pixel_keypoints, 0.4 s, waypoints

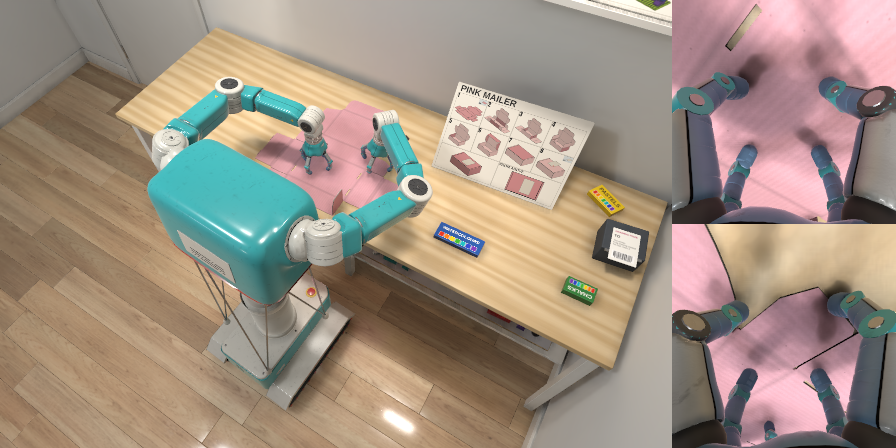R 142 -219 1671, -7 47 88, -52 74 -43, 75, tips 0 -44 123, 52 0 123, 0 44 123, -44 0 123. L -68 -218 1689, 5 53 84, 51 -74 44, 75, tips 0 44 123, 44 0 123, 0 -44 123, -45 0 123. Base. Camera 1322, -5 -53 -84

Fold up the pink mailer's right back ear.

R544373497545389499530419496t500500500i486500500m500500500r500500500 L477378506488396507472426504t500500500i496500501m500498500r494500501 B500500500
